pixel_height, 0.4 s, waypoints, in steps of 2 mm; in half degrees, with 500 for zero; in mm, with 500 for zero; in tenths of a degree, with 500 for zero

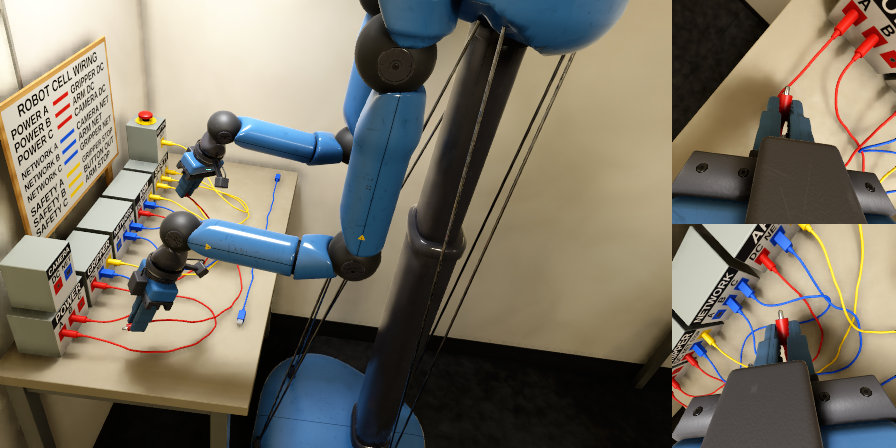R -277 725 1075, -44 89 10, 60 21 77, 12. L -278 792 691, -36 91 -20, -49 0 87, 12. Base. Camera 1711, 9 58 81, 99 -15 0

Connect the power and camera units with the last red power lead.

R152216505488448505488 L112300451500555500488 B500500500
